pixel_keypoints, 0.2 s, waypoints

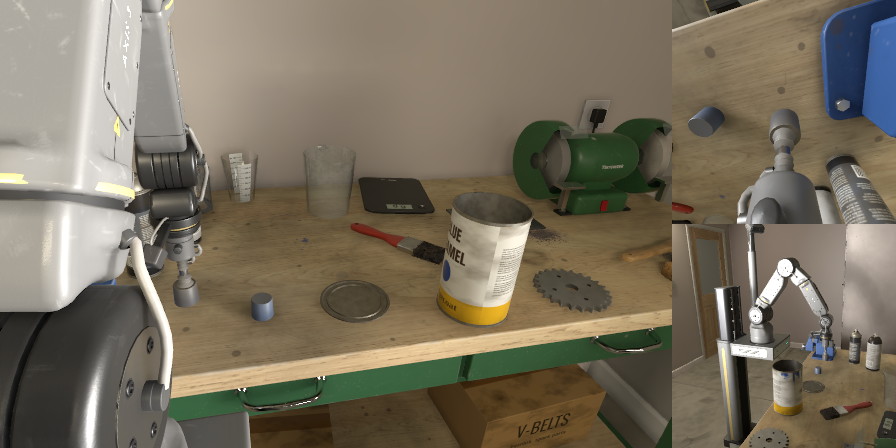R -229 94 681, -4 89 45, -97 7 -22, 0. Base. Camera 1357, 4 -89 -45

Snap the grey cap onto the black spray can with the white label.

R337435499353544499340545499 B500500500
